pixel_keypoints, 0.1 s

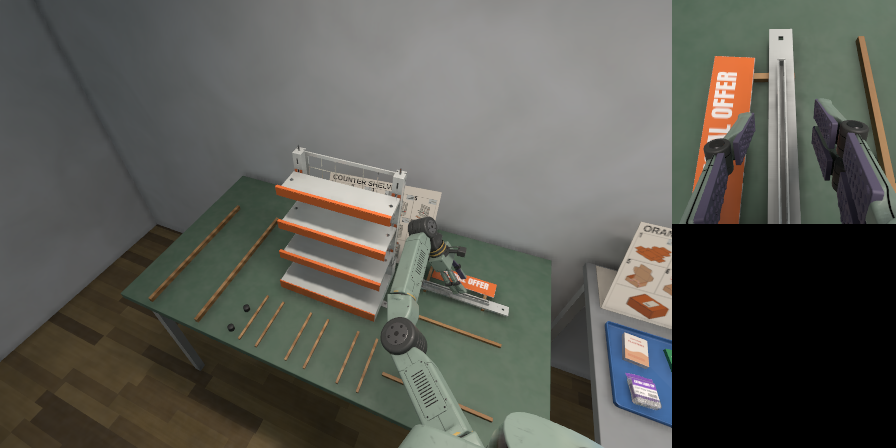R 417 194 1157, 60 73 33, -43 64 -64, 52. Base. Camera 1796, -2 -71 -70

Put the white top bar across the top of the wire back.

R599547513619573512615596513 B500500500
